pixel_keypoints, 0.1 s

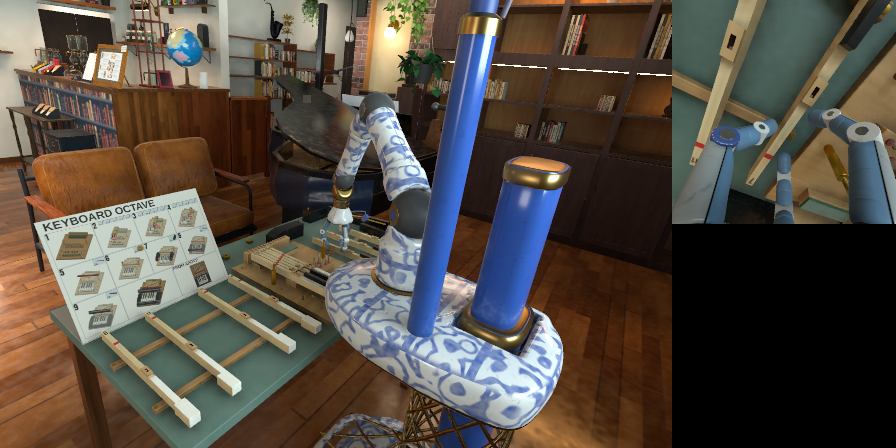R 8 73 1404, -7 92 39, -60 27 -75, 48, tips 0 -17 147, 34 19 146, -34 20 147. Base. Camera 650, 8 -92 -38

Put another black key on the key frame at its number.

R504486502507526502496535502t500500500i500501500m500500500
